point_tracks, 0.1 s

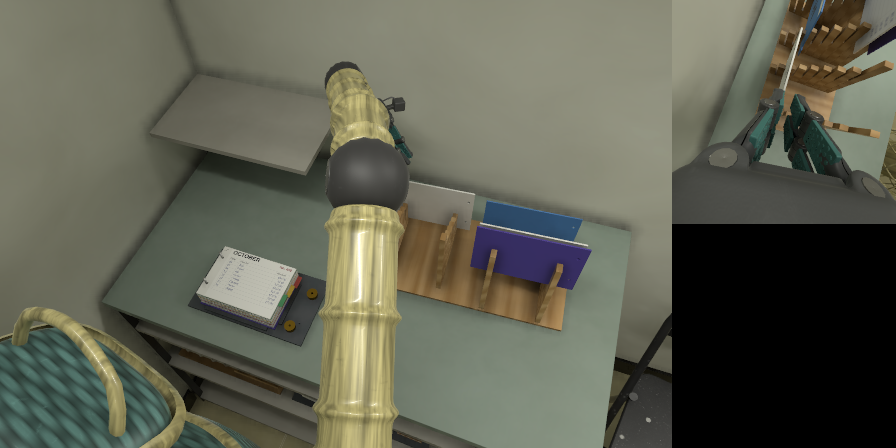R 149 -158 1280, 56 62 55, -31 77 -55, 12. Base. Camera 1213, -11 -58 -80
0: (371.2, 119.2, 1.214)
1: (399.7, 151.3, 1.288)
2: (396.3, 160.8, 1.271)
base: (0.000, 0.000, 0.000)

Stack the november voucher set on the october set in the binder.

0: (369.3, 126.0, 1.232)
1: (398.6, 157.1, 1.304)
2: (394.8, 166.7, 1.287)
